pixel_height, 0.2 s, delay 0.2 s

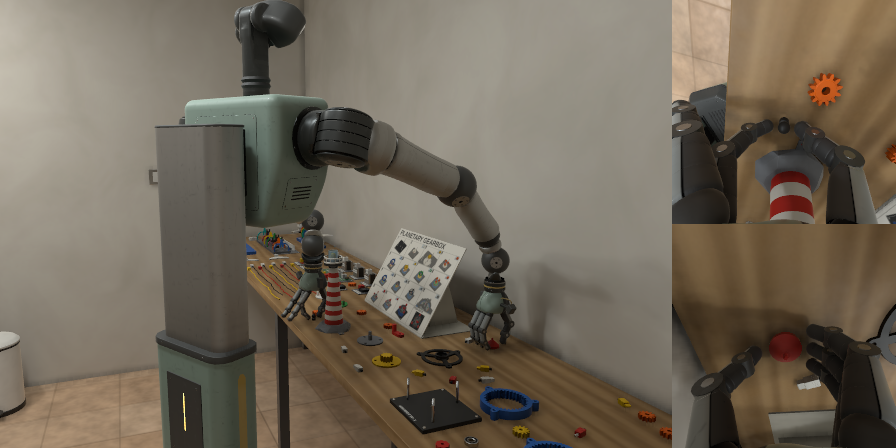R 444 578 1529, 0 100 -1, -93 0 -36, 52, tips 0 -35 145, 23 34 147, 0 34 147, -23 34 147. L -78 581 1788, 0 100 0, 85 0 53, 24, tips 0 21 145, 23 -99 133, 0 -20 146, -23 -99 132. Base. Camera 602, 0 15 99, 100 1 0

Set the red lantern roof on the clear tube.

R492341017500500500501t500500500i500500500m500500500r500500501 L313313022500500500502t500501500i500498498m500499500r500497497
